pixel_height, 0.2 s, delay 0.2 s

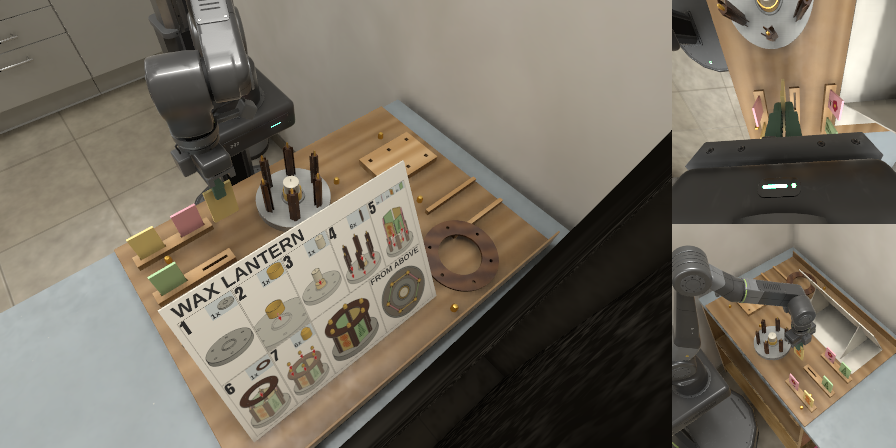R -208 570 459, 0 100 0, 62 -1 -79, 4. Base. Camera 760, 1 83 56, 100 -1 0

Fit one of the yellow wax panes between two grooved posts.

R248133233501500500496 B500500500
